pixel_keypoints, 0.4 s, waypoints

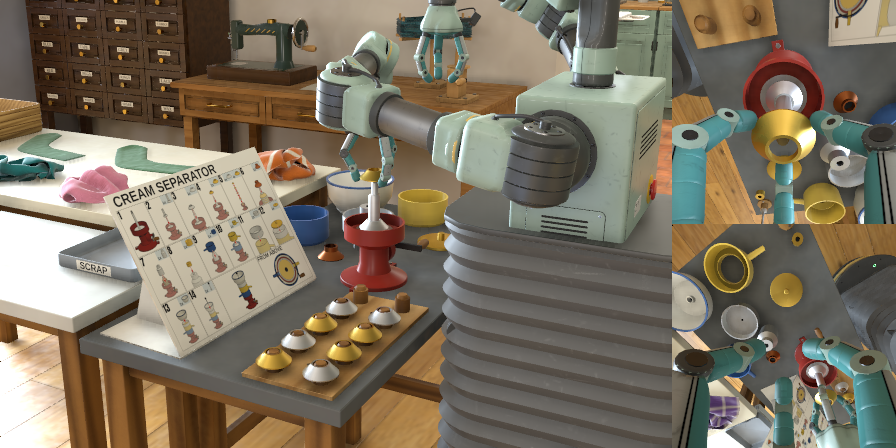R 226 -324 1898, 0 95 32, -1 32 -95, 39, tips 0 -28 146, 24 14 146, -24 14 146. L 77 -98 1748, 1 95 31, -99 -4 13, 55, tips 0 35 146, 31 -18 146, -30 -17 147. Base. Camera 675, 0 -95 -32

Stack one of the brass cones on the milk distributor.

R604193500601274502603280498t500500500i501500500m500500500 L538363506523449506552451507t500498499i497502499m502501500 B500500500
